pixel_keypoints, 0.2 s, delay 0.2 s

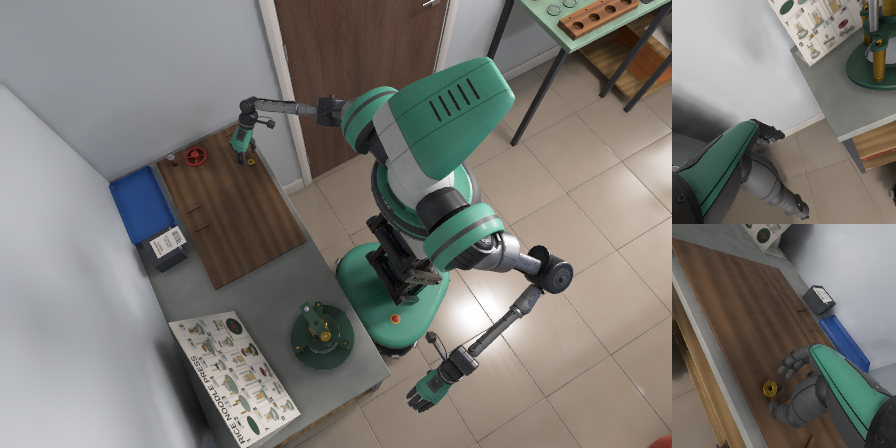R -344 -269 1816, 5 37 93, -51 81 -30, 42, tips 15 18 124, 24 75 125, 7 75 126, -10 40 66, -22 39 59. L 265 491 1395, 6 37 93, 76 -61 20, 96, tips 15 12 123, 21 -101 126, 4 -106 126, -13 -107 122, -28 -104 102. Base. Camera 1609, -5 -39 -92

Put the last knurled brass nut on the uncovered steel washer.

R405376504418390504408411503t500500500i500500500m500500500r500500500l500500500 L590736500t500500500i500496499m500500500l500500500
